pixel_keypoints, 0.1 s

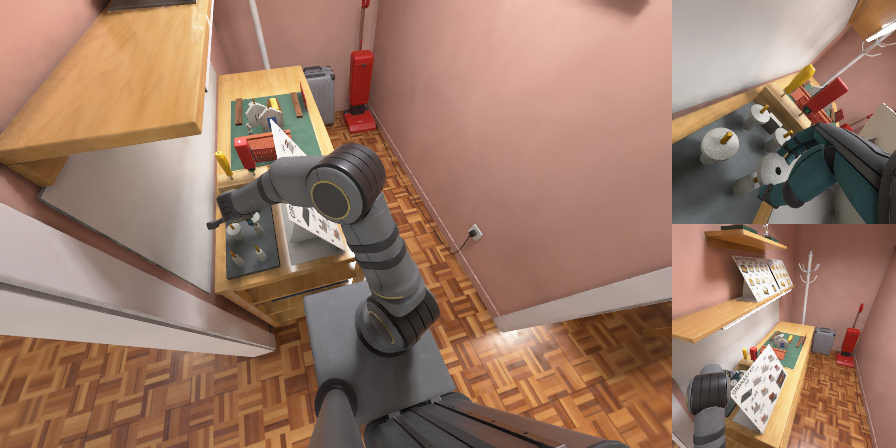R -270 -25 714, -1 53 85, -27 -82 51, 39, tips 14 12 105, 18 64 105, 3 63 105. Base. Head -15 58. Camera 715, 0 -53 -85

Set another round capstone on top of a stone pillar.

R403452506416496510415480500t500513498i500492499m500494499 B500500500
